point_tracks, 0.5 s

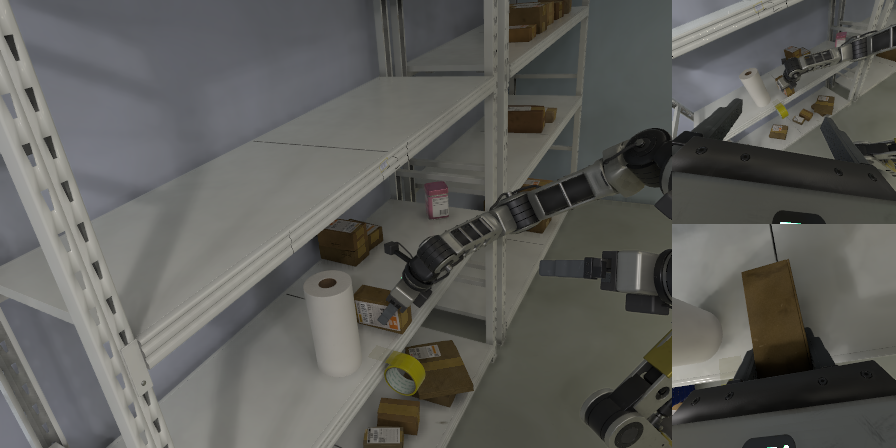R 121 197 1206, -38 66 65, 51 -44 74, 51. L 332 66 725, -44 5 90, 89 14 43, 110. Camera 1360, -13 -89 -44
0: (414.2, 278.9, 1.128)
1: (381.8, 319.2, 1.180)
2: (395.7, 301.5, 1.232)
10: (668.4, 275.5, 0.617)
11: (611.8, 276.9, 0.753)
12: (545.2, 266.9, 0.697)

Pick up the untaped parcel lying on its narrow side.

0: (418.8, 292.1, 1.084)
1: (385.6, 330.5, 1.144)
2: (402.0, 313.6, 1.190)
10: (668.5, 275.7, 0.617)
11: (611.9, 277.0, 0.753)
12: (545.3, 267.0, 0.697)
